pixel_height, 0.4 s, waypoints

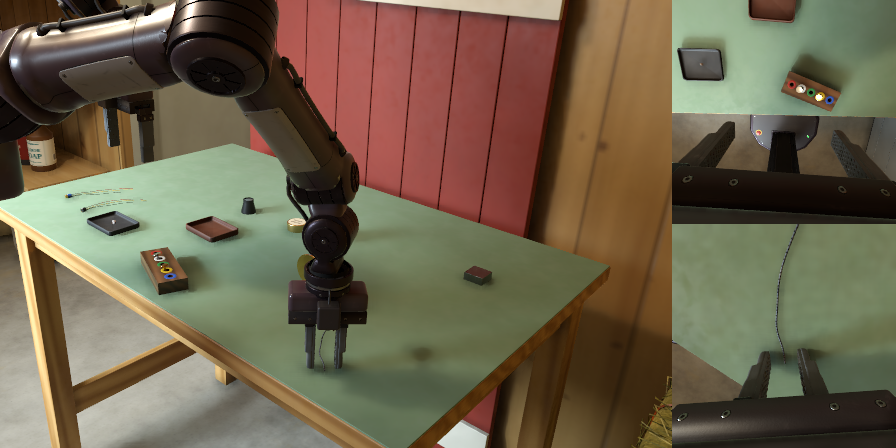R 6 557 792, -1 100 0, 100 1 7, 30. L -355 336 1101, 0 100 0, 71 0 -71, 110. Camera 573, 2 39 92, 100 -4 0

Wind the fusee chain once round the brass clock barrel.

R323346038500500499540 L129146237500500500500
